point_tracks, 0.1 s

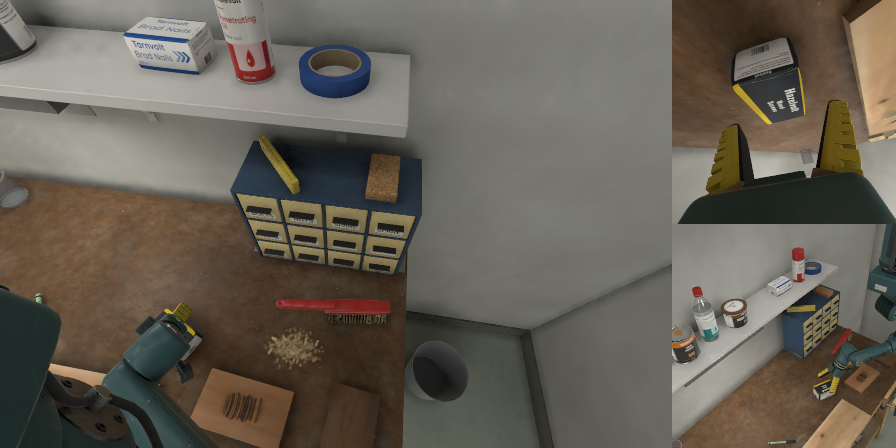R -399 245 670, -49 18 85, -56 68 -47, 92. Base. Camera 1668, 0 -56 -83
0: (160.9, 337.1, 0.567)
1: (181.5, 309.2, 0.696)
2: (140.7, 350.9, 0.643)
base: (0.000, 0.000, 0.000)

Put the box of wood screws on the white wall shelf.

0: (161.8, 336.9, 0.570)
1: (182.1, 309.2, 0.699)
2: (141.6, 350.7, 0.646)
